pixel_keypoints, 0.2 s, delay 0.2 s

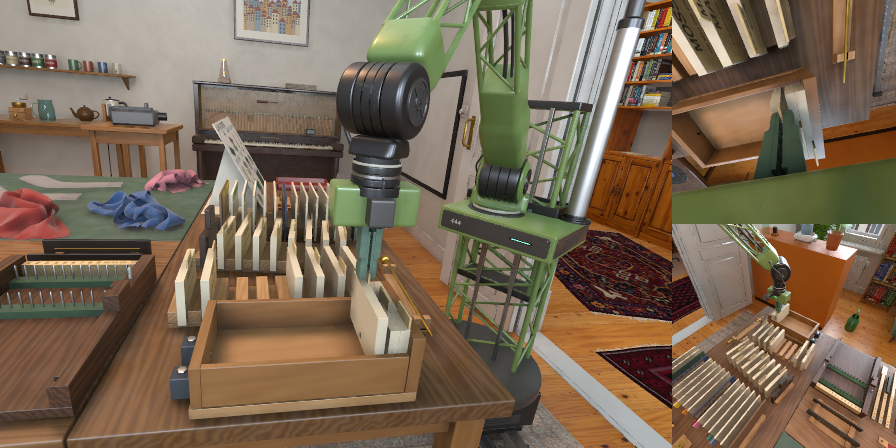R 41 79 521, -7 95 31, 98 1 19, 2. Base. Camera 346, 7 -95 -31

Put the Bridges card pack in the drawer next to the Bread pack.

R539478513524598513536598511
